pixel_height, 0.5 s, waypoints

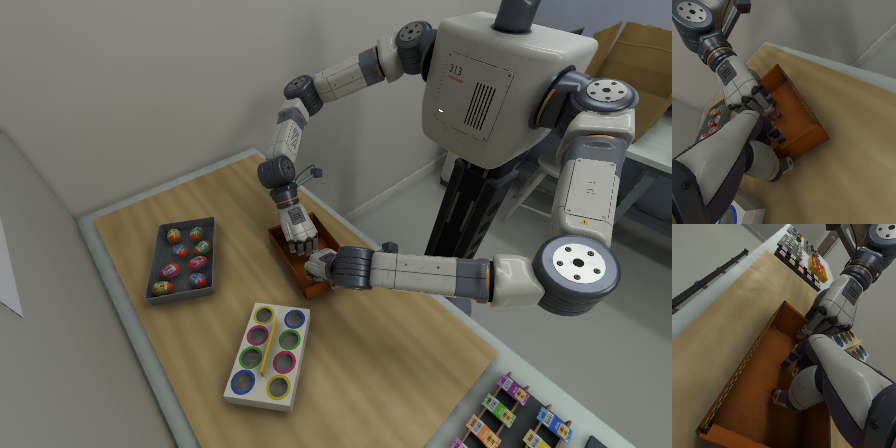R -66 660 547, 2 100 -4, 52 -4 -85, 20, tips 13 23 124, 15 71 125, 6 44 74, -10 41 66, -22 39 60. L -6 651 441, -3 100 2, 52 3 -85, 5, tips 16 -35 124, 16 -65 124, 7 -45 64, -10 -43 57, -21 -42 52. Base. Camera 688, 1 71 70, 100 -2 0

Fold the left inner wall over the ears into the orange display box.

R305252019500501499504t500496501i500499500m500500499r500500498l500500500 L329288012499500498495t502477491i502521494m499500500r500500500l500501501 B500501500
